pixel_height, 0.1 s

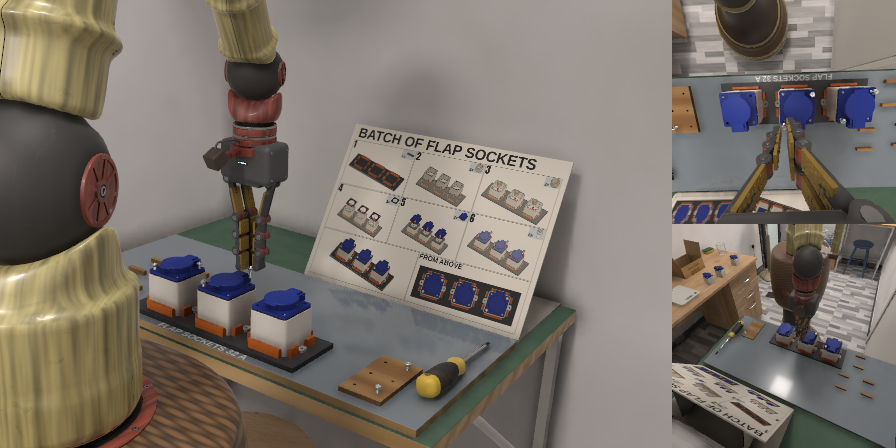R -105 433 1135, 0 100 0, -83 1 56, 8. Camera 559, 1 31 95, 100 -5 0

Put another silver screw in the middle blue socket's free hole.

R252259120501500500498
